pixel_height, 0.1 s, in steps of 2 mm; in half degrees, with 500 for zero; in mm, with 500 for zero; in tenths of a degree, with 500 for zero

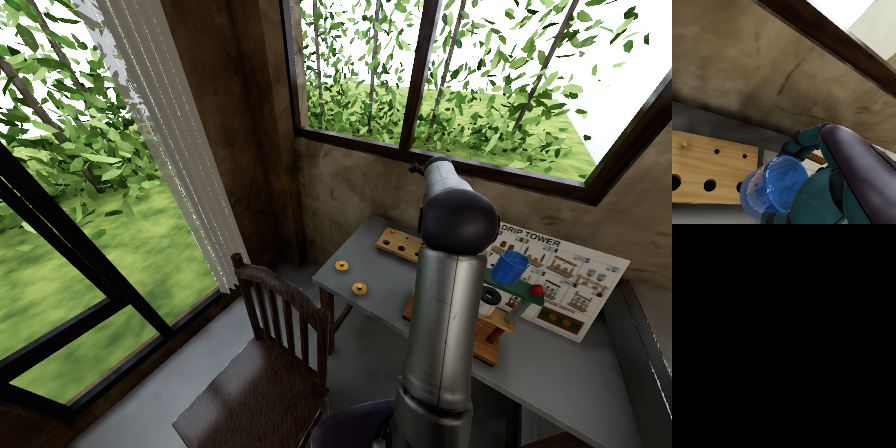R 365 472 651, -1 100 0, 83 1 56, 50, tips 14 14 124, 24 79 125, 6 80 125, -10 42 56, -22 41 51. Base. Camera 1529, 0 62 79, 100 0 0

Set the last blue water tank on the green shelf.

R446211553500486500485t501518497i499491499m500491498r500502499l500500500 B500500500
